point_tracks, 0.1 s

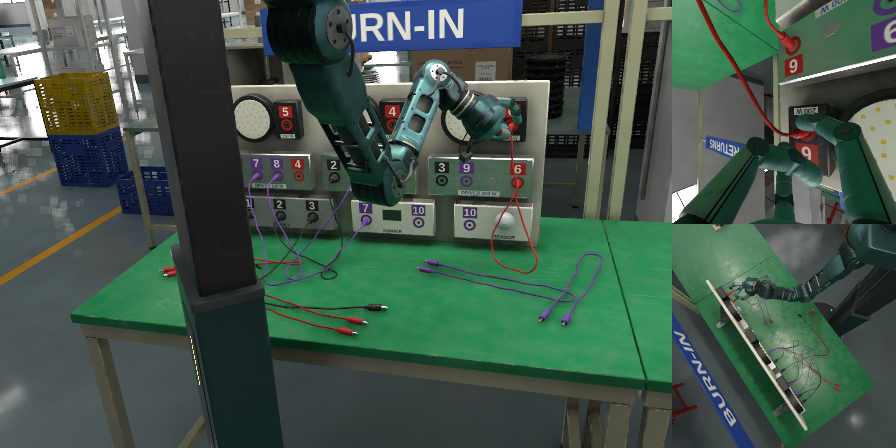R 396 -208 1343, 75 18 64, -34 -72 60, 37, tips 0 30 106, 22 13 153, -22 13 152. Base. Camera 676, -7 -92 -39
0: (479.1, 114.9, 1.266)
1: (517.4, 138.5, 1.326)
2: (504.2, 122.5, 1.360)
3: (0.000, 0.030, 0.106)
4: (0.022, 0.013, 0.153)
5: (-0.022, 0.013, 0.152)
base: (0.000, 0.000, 0.000)

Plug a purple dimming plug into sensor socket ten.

0: (475.1, 113.1, 1.258)
1: (513.9, 136.9, 1.318)
2: (500.7, 120.9, 1.352)
4: (0.022, 0.013, 0.152)
